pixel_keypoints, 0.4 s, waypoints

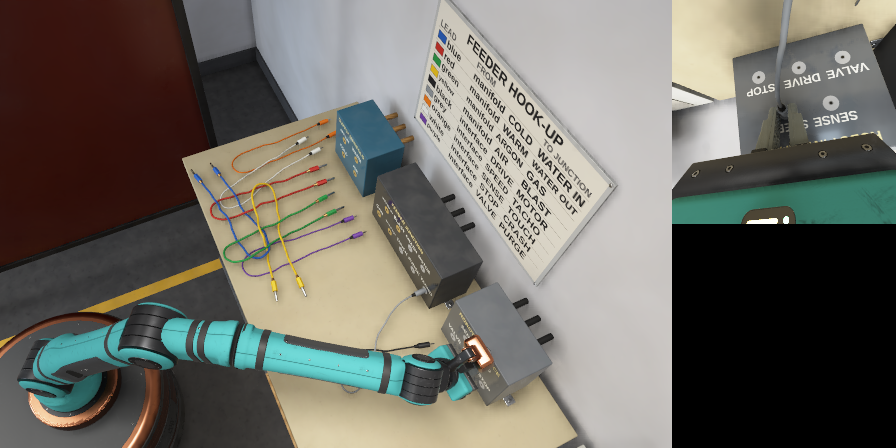R 317 331 1250, 67 8 74, -42 -77 47, 12. Camera 1352, 3 -53 -85

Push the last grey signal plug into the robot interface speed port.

R607721499640725497629698502
